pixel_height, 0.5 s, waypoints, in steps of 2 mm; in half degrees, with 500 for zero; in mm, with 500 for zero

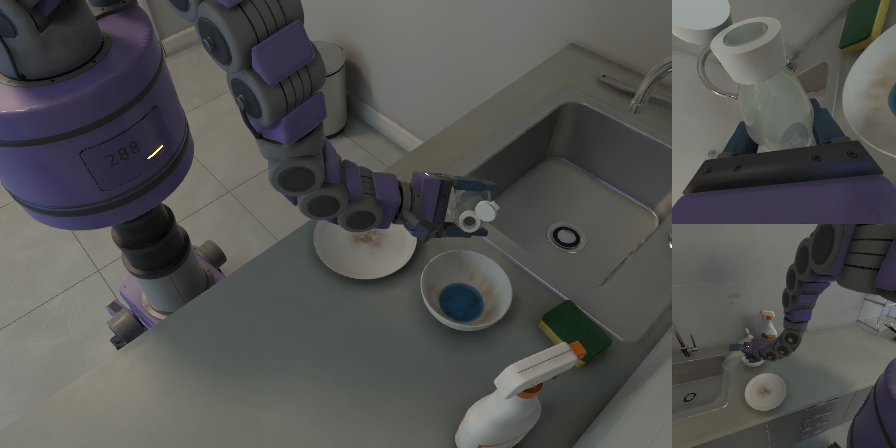R 213 628 521, 96 25 9, -16 82 -55, 66. Camera 1556, -3 78 62, 100 4 0

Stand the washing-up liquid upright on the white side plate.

R425191470442469503494
